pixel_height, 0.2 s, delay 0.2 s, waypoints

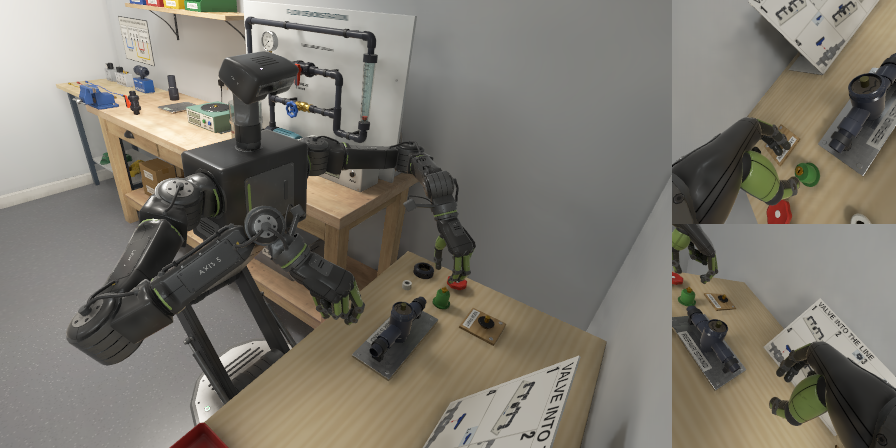R 31 518 535, 16 99 -4, 95 -16 -27, 30, tips 15 24 125, 24 69 125, 6 69 125, -10 40 66, -21 39 60. L 317 598 785, -1 100 0, -48 -1 88, 40, tips 15 -20 124, 24 -75 126, 6 -74 125, -10 -40 66, -21 -39 59. Base. Camera 713, 3 51 86, 100 -5 0

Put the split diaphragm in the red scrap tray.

R375304175503499511500t500500500i500500500m500500500r500500500l501499499 L480287115500500499501t500500500i500500500m500500500r500499499l500499499 B500500500
